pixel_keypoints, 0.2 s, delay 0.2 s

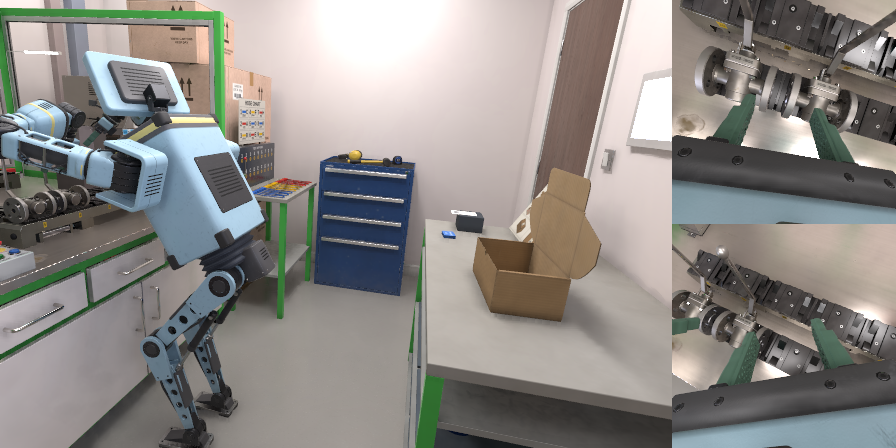R -1009 -335 1622, -68 74 -4, -40 -33 85, 60. L -1020 -202 1436, -48 84 27, 13 -24 96, 63. Base. Camera 485, 6 -96 -26

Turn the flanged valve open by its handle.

R251336487236373480229370462 L234380552240424547224427558 B500500500
